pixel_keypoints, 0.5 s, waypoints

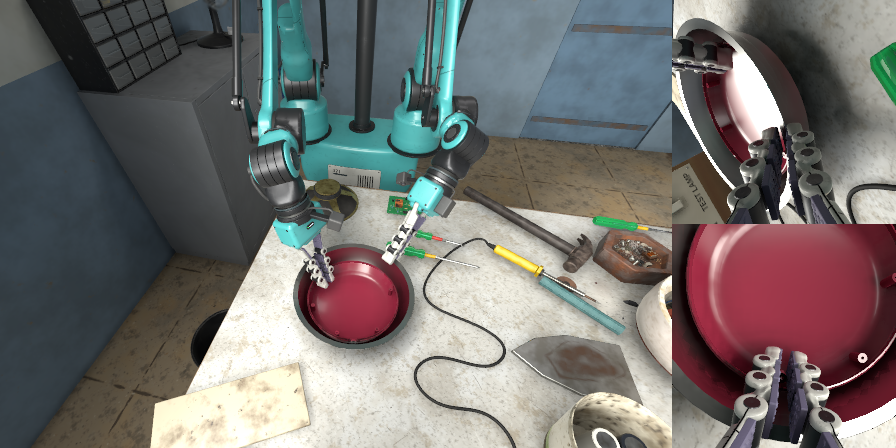R -25 107 646, 29 80 52, -61 58 -54, 7. L 116 62 645, -50 85 19, 53 13 84, 5. Camera 579, -2 -69 -72

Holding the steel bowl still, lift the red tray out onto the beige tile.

R470494447490560461484570466 L587469499557544496554544504
